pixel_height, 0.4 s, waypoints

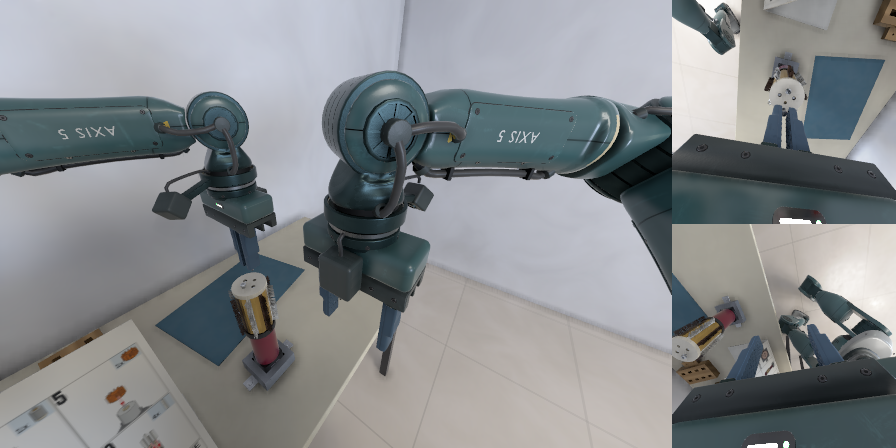R 23 226 174, -1 100 0, 80 1 -60, 64. L -144 233 295, -1 100 0, -81 -1 58, 8. Base. Head -9 29. Camera 529, 0 49 87, 100 0 0

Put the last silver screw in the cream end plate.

R354318304 L250264283500500499492 B500500500
